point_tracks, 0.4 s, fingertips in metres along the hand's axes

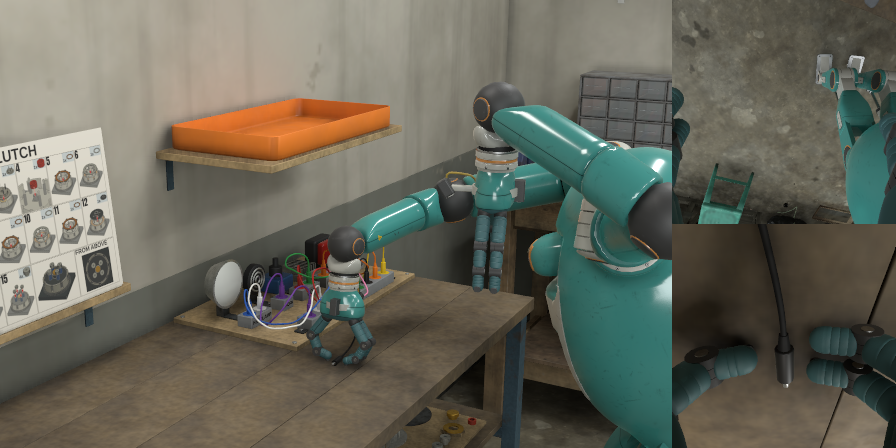R 5 271 1863, -6 99 12, 91 11 -39, 30, tips 0 -25 129, 12 23 129, -12 21 131. L 229 62 1394, 0 96 26, 25 -25 93, 126, tips 0 75 145, 12 -74 147, -12 -74 147. Base. Camera 752, 0 -96 -26
0: (341.5, 301.1, 1.848)
1: (326.0, 359.0, 1.873)
2: (349.3, 363.1, 1.853)
3 thumb: (0.000, -0.025, 0.129)
4 index: (0.012, 0.023, 0.129)
5 middle: (-0.012, 0.021, 0.131)
10: (494.3, 185.9, 1.363)
11: (495.4, 251.4, 1.462)
12: (485.4, 281.0, 1.326)
13 thumb: (0.000, 0.075, 0.145)
14 index: (0.012, -0.074, 0.147)
15 middle: (-0.012, -0.074, 0.147)
base: (0.000, 0.000, 0.000)

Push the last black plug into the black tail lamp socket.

0: (341.8, 303.0, 1.849)
1: (329.5, 361.4, 1.871)
2: (346.3, 364.4, 1.857)
3 thumb: (0.000, -0.018, 0.128)
4 index: (0.012, 0.019, 0.130)
5 middle: (-0.012, 0.018, 0.129)
10: (494.2, 185.7, 1.363)
11: (495.3, 251.3, 1.463)
12: (485.2, 280.8, 1.326)
